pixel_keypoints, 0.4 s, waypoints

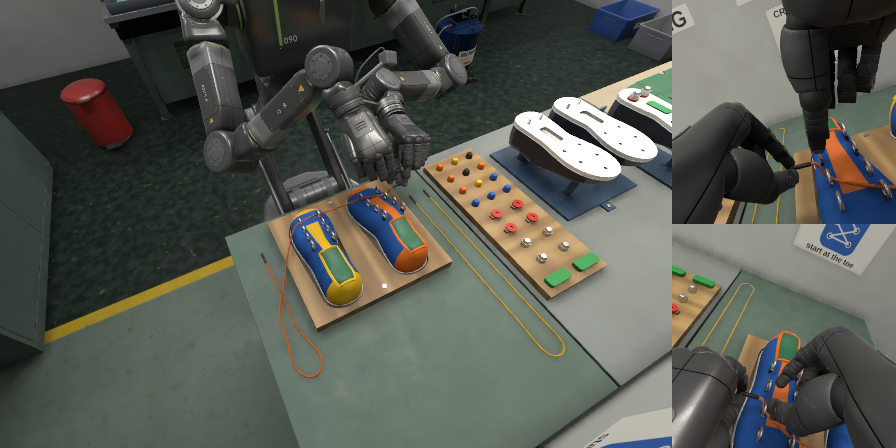R 99 -98 657, 34 60 73, 30 66 -69, 4, tips 15 33 124, 16 60 125, 6 44 74, -10 40 66, -21 39 59. L 138 -93 691, 2 98 21, -46 -18 87, 0, tips 15 -39 125, 16 -55 126, 7 -45 66, -10 -41 59, -22 -41 53. Base. Camera 604, -4 -60 -80

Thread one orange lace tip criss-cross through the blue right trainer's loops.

R533352500546420500551430500t500500500i500500500m500500500r500500500l501500500 L563339502563428493569428492t501493498i501507498m500500500r500500500l501500500 B500500500
